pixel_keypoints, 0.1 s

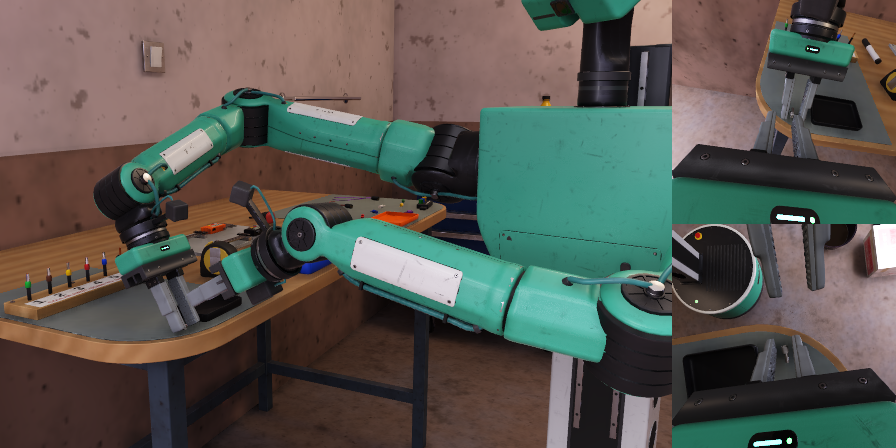R -224 141 942, 42 91 -3, -45 18 -88, 22. L -182 96 887, -77 42 48, 45 -17 88, 22. Camera 1179, 0 -98 -19

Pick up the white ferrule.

R315525500357629500339642500 L431552500
